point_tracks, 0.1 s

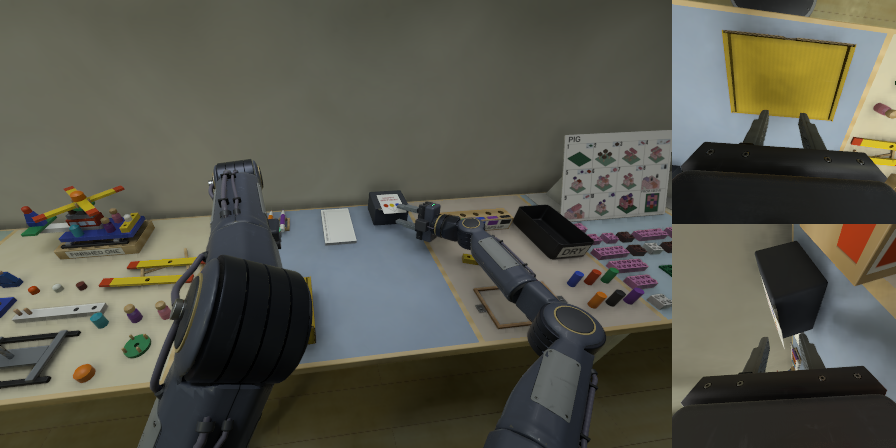R 212 -32 910, -70 -26 66, 3 92 39, 42. L -169 101 625, 1 79 61, -99 9 -11, 43. Base. Camera 613, 0 -79 -62
0: (434.5, 222.9, 0.831)
1: (400.5, 204.4, 0.898)
2: (399.4, 222.1, 0.922)
10: (249.2, 225.9, 0.552)
11: (245.3, 269.6, 0.622)
12: (273.9, 266.6, 0.628)
base: (0.000, 0.000, 0.000)

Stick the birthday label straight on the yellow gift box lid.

0: (431.3, 219.1, 0.836)
1: (397.7, 202.7, 0.906)
2: (396.8, 217.0, 0.925)
10: (249.2, 225.9, 0.552)
11: (245.4, 269.6, 0.622)
12: (274.0, 266.6, 0.628)
